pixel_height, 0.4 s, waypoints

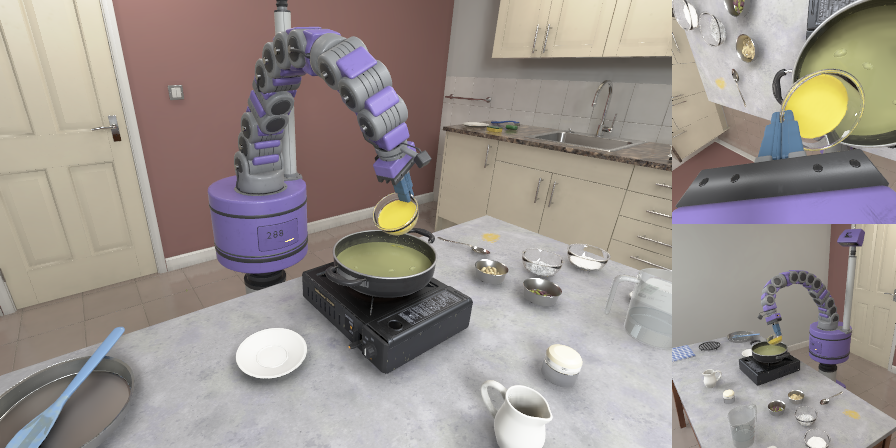R 168 289 847, 34 89 30, -61 46 -65, 5. Base. Camera 583, 0 40 92, 100 0 0

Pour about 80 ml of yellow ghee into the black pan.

R407193304519529476495 B500501500
